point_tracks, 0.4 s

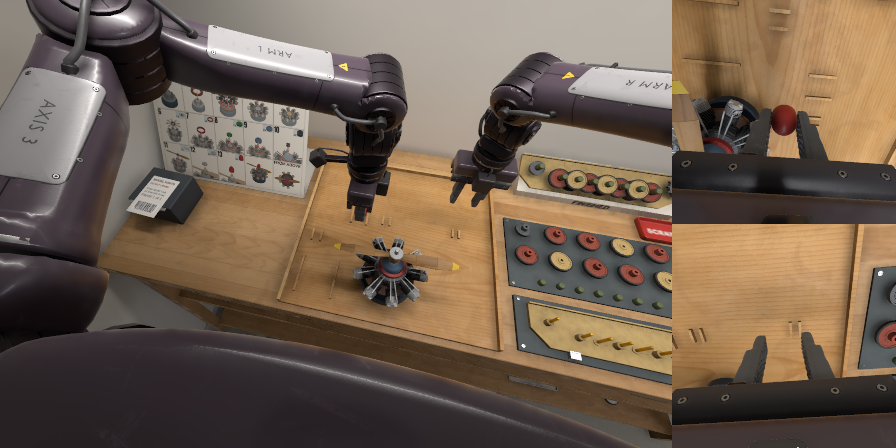R 291 -57 658, 0 53 85, 98 19 -11, 37. L 54 -31 624, 0 52 85, 22 -83 51, 26. Base. Head 13 58. Camera 649, 0 -53 -85
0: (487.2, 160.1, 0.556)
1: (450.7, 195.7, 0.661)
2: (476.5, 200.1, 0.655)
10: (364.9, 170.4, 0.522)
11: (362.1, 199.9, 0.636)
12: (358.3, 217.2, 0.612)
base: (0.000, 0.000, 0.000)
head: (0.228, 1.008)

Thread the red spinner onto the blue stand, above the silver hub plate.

0: (487.4, 160.2, 0.556)
1: (450.9, 195.8, 0.661)
2: (476.6, 200.2, 0.654)
10: (396.4, 187.3, 0.449)
11: (386.4, 220.5, 0.559)
12: (384.2, 234.6, 0.542)
